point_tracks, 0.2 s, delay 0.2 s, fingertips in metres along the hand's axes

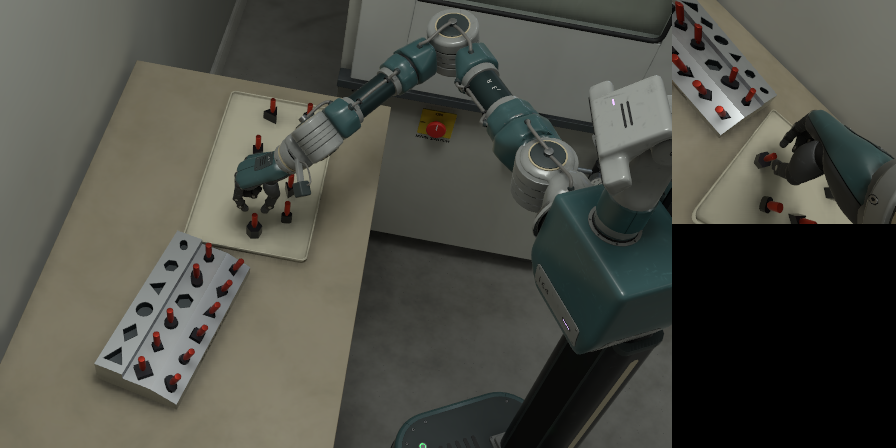R -157 -33 1688, -10 61 79, -99 -10 -5, 11, tips 15 28 124, 15 65 126, 6 43 74, -10 40 66, -22 39 59. Base. Camera 2213, 10 -61 -79
0: (255.4, 165.0, 1.593)
1: (261.7, 206.8, 1.689)
2: (245.6, 205.3, 1.687)
3 thumb: (0.015, 0.028, 0.124)
4 index: (0.015, 0.065, 0.126)
5 middle: (0.006, 0.043, 0.074)
6 ring: (-0.010, 0.040, 0.066)
7 little: (-0.022, 0.039, 0.059)
base: (0.000, 0.000, 0.000)

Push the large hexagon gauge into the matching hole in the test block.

0: (255.0, 172.0, 1.610)
1: (261.3, 213.0, 1.705)
2: (245.2, 211.5, 1.703)
4 index: (0.015, 0.066, 0.125)
5 middle: (0.006, 0.042, 0.073)
6 ring: (-0.010, 0.041, 0.066)
7 little: (-0.021, 0.039, 0.059)
